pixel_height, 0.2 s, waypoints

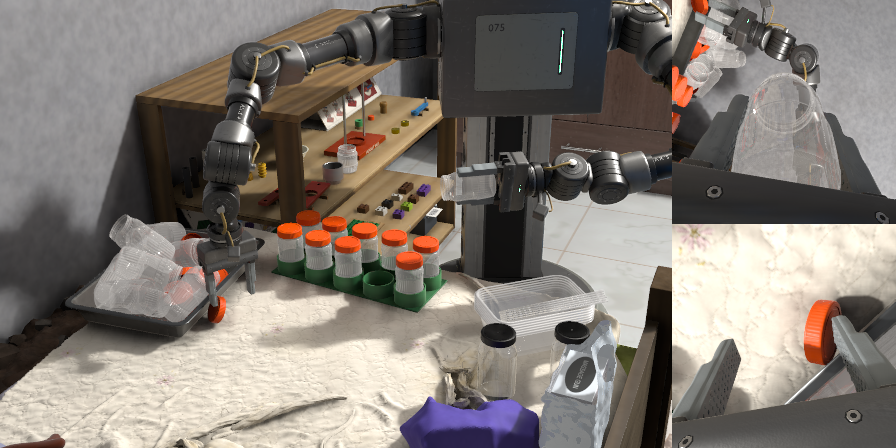R -253 861 1468, 0 100 0, -86 0 -51, 72. L 215 655 1490, -99 0 -11, 2 -98 -20, 54. Base. Camera 923, -2 44 90, 100 5 0

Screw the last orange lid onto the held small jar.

R236295055500499500500 L462185268500500500491 B500500500
